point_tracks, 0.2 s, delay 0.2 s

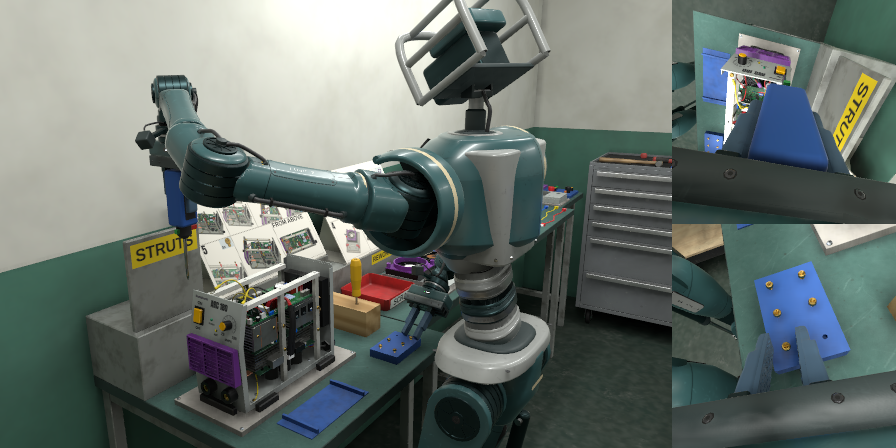R 190 272 1444, -50 78 -38, -74 -16 65, 24. L -294 -38 1098, 2 97 26, -81 -14 57, 43. Base. Camera 1480, -2 -97 -26
0: (431.5, 292.0, 1.490)
1: (418.0, 333.9, 1.430)
2: (403.5, 328.9, 1.458)
10: (175.4, 140.3, 1.068)
11: (170.4, 201.5, 1.116)
12: (192.1, 205.3, 1.080)
base: (0.000, 0.000, 0.000)

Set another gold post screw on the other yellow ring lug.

0: (431.5, 291.9, 1.490)
1: (414.0, 332.5, 1.437)
2: (407.4, 330.2, 1.450)
10: (175.7, 139.6, 1.067)
11: (172.5, 201.1, 1.113)
12: (190.6, 204.3, 1.083)
